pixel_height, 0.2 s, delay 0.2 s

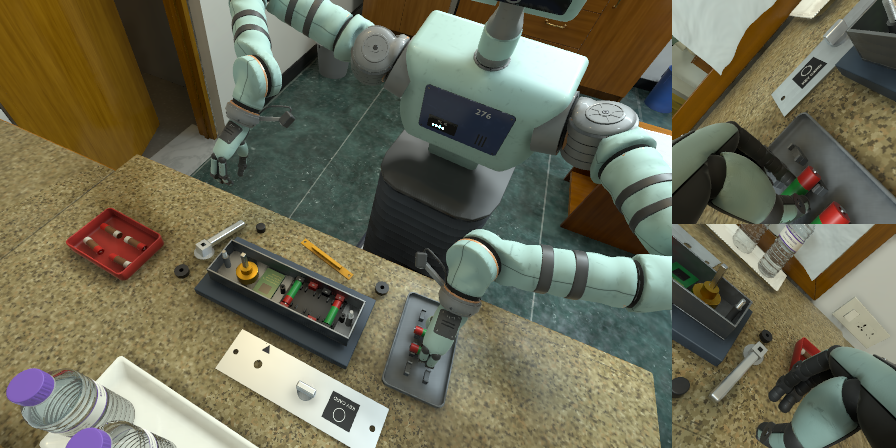R -170 535 532, 0 100 0, -64 0 -76, 19, tips 13 24 104, 20 55 105, 6 55 105. L 205 622 208, 0 100 0, 38 0 93, 4, tips 13 -27 105, 13 -50 106, 6 -37 62. Base. Camera 646, 6 79 61, 100 -8 0

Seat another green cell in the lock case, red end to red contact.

R233175111500500500499t500500500i500500500m500500500 L425345049500508500496t500490497i501510496m500500495 B500500500
